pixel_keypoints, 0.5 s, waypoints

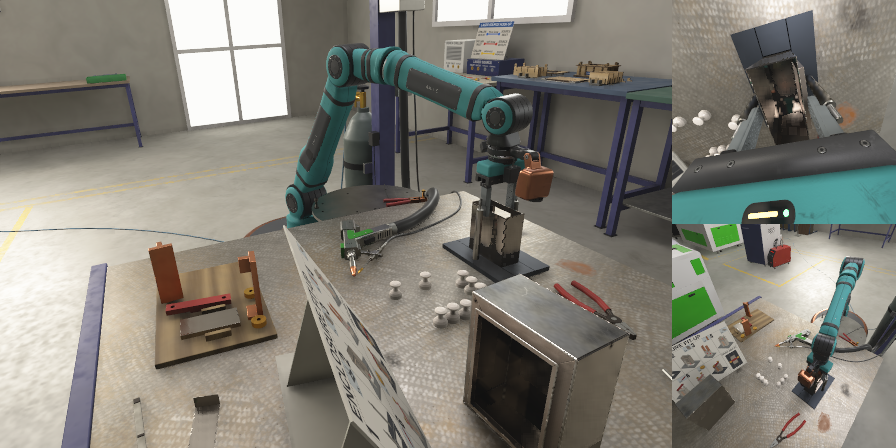R 392 -39 1089, 5 91 41, 92 -20 34, 64. Camera 562, -5 -91 -40

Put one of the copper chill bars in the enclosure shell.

R665373480646452481674443482
